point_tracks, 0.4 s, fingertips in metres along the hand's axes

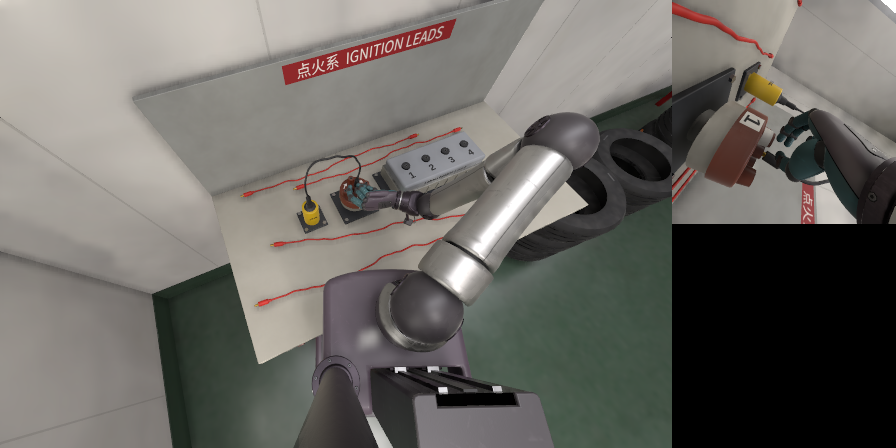R 67 -121 836, -58 -65 48, -81 51 -28, 15, tips 15 38 120, 24 68 125, 6 68 126, -10 40 66, -22 39 60. Base. Camera 836, 0 -43 -90
0: (380.0, 209.1, 0.778)
1: (359.7, 183.5, 0.841)
2: (351.3, 188.6, 0.831)
3 thumb: (0.015, 0.038, 0.120)
4 index: (0.024, 0.068, 0.125)
5 middle: (0.006, 0.068, 0.126)
6 ring: (-0.010, 0.040, 0.066)
7 little: (-0.022, 0.039, 0.060)
base: (0.000, 0.000, 0.000)

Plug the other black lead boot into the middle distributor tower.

0: (379.9, 206.2, 0.782)
1: (365.3, 177.7, 0.849)
2: (346.9, 188.5, 0.830)
3 thumb: (0.018, -0.003, 0.125)
4 index: (0.023, 0.068, 0.125)
5 middle: (0.006, 0.068, 0.125)
6 ring: (-0.010, 0.041, 0.066)
7 little: (-0.021, 0.039, 0.060)
